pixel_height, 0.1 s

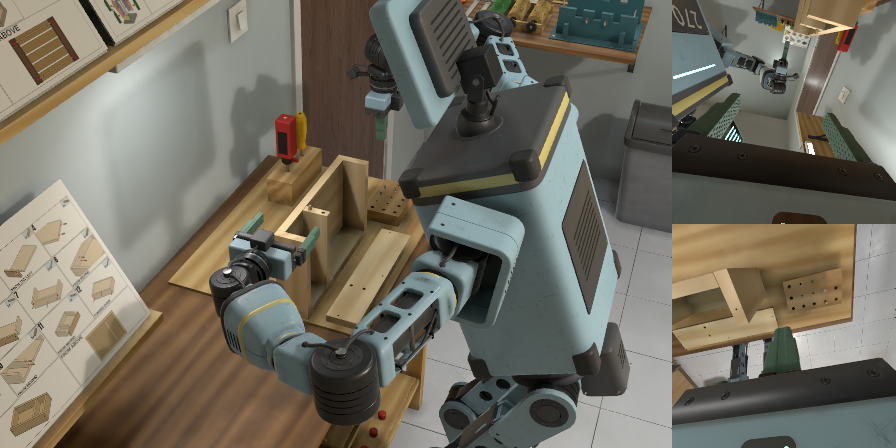R 108 1017 1788, -1 100 0, 39 0 92, 0. L -90 949 1321, 39 1 92, -92 0 39, 105. Base. Camera 1281, 0 58 81, 100 0 0

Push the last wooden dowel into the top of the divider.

R388139233500500500524 L285226332 B500500500
